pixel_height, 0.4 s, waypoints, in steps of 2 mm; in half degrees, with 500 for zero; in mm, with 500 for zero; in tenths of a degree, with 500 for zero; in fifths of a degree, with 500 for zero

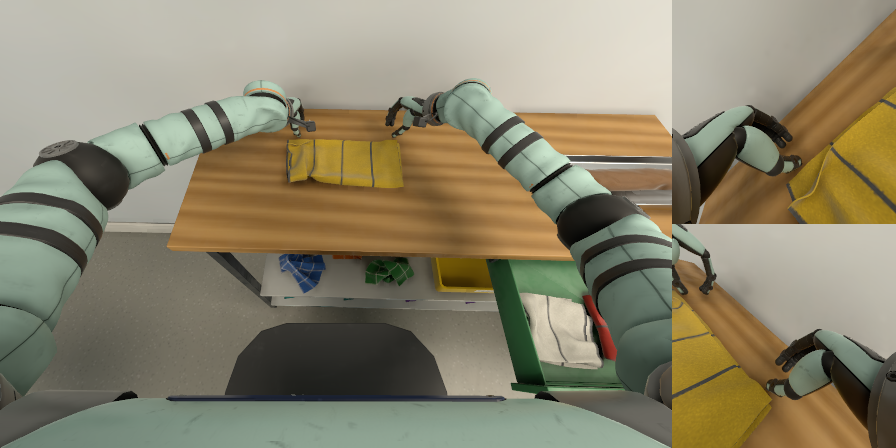R 143 471 526, -37 93 5, -28 -17 94, 22, tips 13 22 105, 18 57 105, 3 57 105. L -96 481 538, 9 98 16, -6 17 -98, 22, tips 12 -22 105, 18 -57 105, 3 -57 105. Base. Head 0 55. Camera 1355, 0 88 47, 100 0 0

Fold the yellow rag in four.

R389118464506505495504t500498500i500501500m500502500 L291114458509519495502t500501500i500500500m500499500 B500500500 E500500
